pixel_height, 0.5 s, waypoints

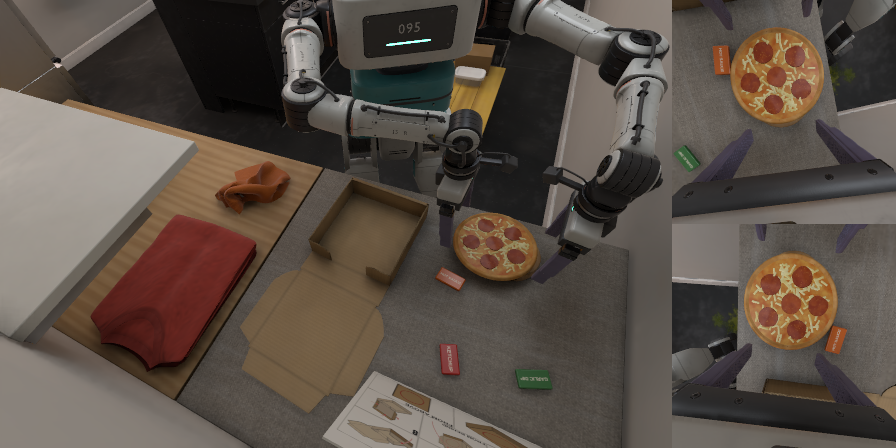R 201 704 491, 9 99 -5, -50 0 -86, 116. L 371 704 393, -9 99 5, 50 1 87, 116. Base. Camera 770, -9 81 58, 99 11 0

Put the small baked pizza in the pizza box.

R455229032 L536258033500500500500 B500500500
